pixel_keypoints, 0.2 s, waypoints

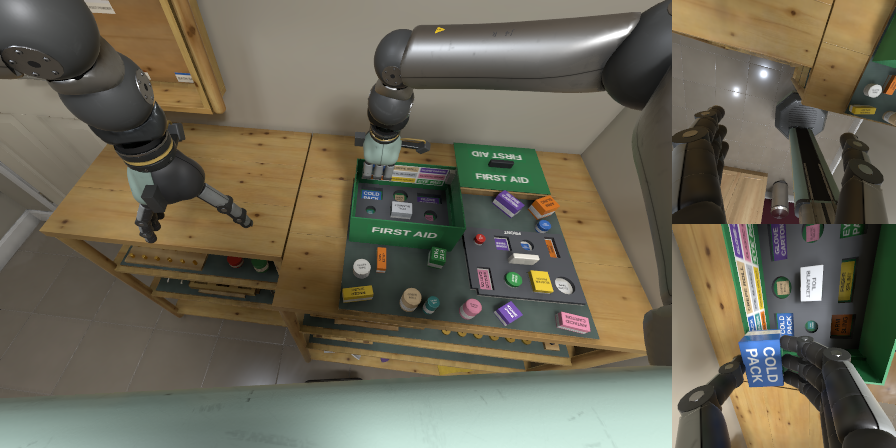R 100 -135 724, 3 31 95, -11 95 -31, 37, tips 0 -51 146, 23 4 144, 0 4 144, -23 4 144. L -226 -3 490, 0 55 83, 100 -4 2, 126, tips 0 76 145, 23 -74 147, 0 -74 147, -23 -74 147. Base. Camera 1549, 0 -55 -83

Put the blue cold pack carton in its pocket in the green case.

R545376514540408508539430513t500510500i500496498m500496498r500495498 B500500500
